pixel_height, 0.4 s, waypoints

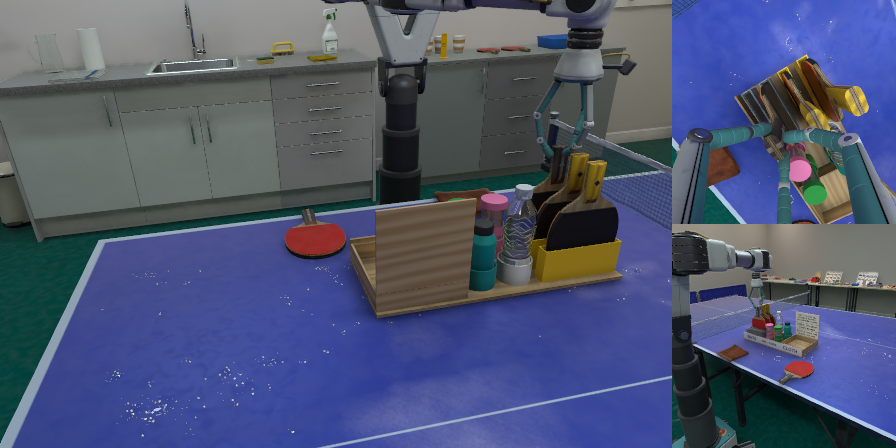R 450 333 969, -2 100 -1, -75 -2 -66, 23, tips 0 -25 199, 4 2 194, -21 12 200. Base. Camera 576, -2 44 90, 100 4 0

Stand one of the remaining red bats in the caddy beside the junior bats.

R563153241500500500507t500496500i504502500m496501500 B500500500
